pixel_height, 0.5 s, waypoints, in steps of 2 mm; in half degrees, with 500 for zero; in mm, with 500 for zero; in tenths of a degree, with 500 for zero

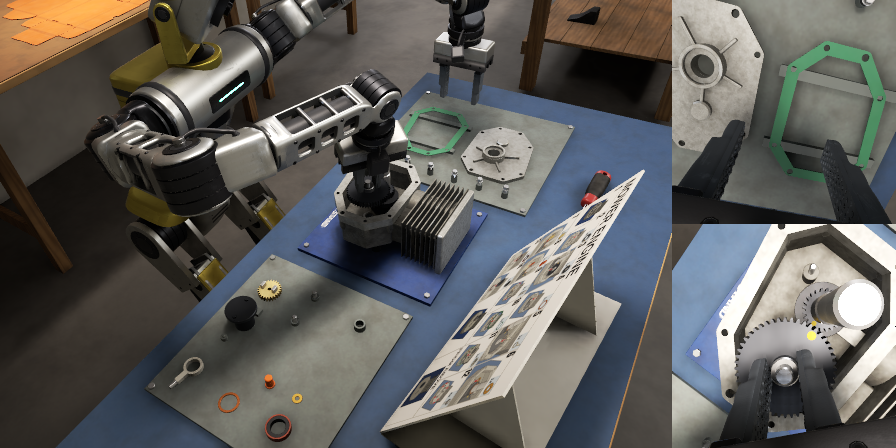R 11 619 761, -7 97 25, 95 -1 30, 21. L 219 621 1045, -1 100 0, -85 -1 53, 60. Base. Camera 1577, -5 68 73, 100 7 0

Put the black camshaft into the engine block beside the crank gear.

R367190468499500501479 L458093478 B500500500
